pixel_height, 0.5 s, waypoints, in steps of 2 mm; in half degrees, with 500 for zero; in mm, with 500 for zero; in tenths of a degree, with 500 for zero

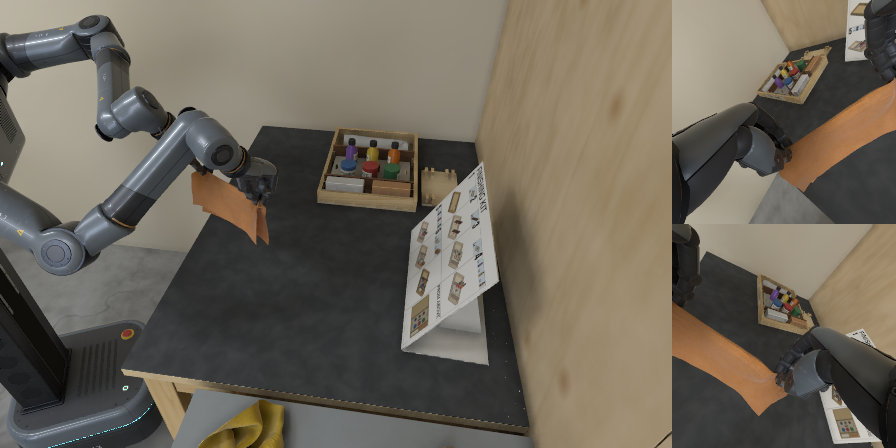R -172 595 800, -4 100 3, 63 0 78, 0, tips 17 43 122, 24 57 124, 6 55 124, -14 43 56. L -319 596 918, 3 100 -2, -64 1 -77, 0, tips 18 -44 121, 25 -58 124, 6 -57 124, -14 -43 56. Base. Camera 1679, 1 64 77, 100 -1 0

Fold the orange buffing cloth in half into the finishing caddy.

R257196543500489500500t503523489i499487494m500488494r500500500 L198171543500489500500t502481491i499513495m500511494r500500500 B500500500
